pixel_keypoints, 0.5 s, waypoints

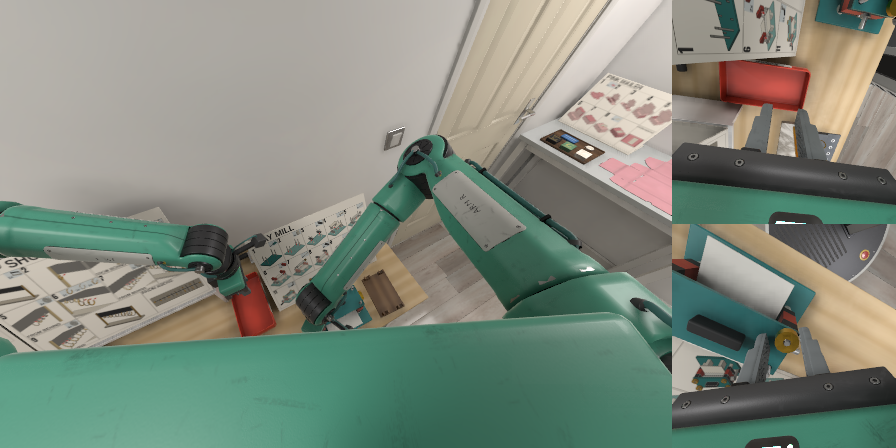R -43 294 669, 0 58 82, -41 74 -52, 34. L -245 164 597, 2 57 82, 46 73 -52, 26. Base. Camera 841, 0 -58 -82

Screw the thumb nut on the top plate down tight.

R482630500487640486483650513 L389562500 B500500500
